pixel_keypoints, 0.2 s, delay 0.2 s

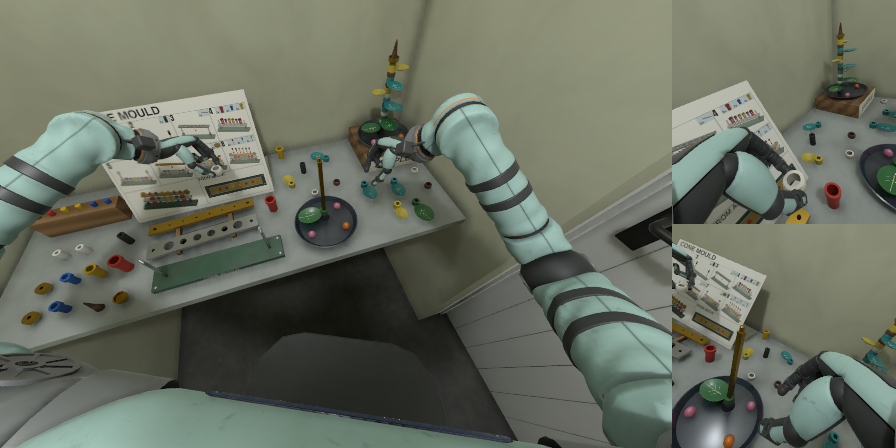R 79 -111 500, -39 62 69, -31 -79 54, 19, tips 13 18 105, 13 61 105, 5 37 62. L -291 -134 536, 53 53 66, -13 82 -55, 11, tips 13 -22 105, 13 -54 105, 5 -37 53. Base. Camera 572, -1 -56 -83

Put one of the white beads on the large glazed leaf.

R566351500539436496530415503t500500500i500500500m500500500 L380319479419398470424390458t501489497i501511497m500500500 B500500500
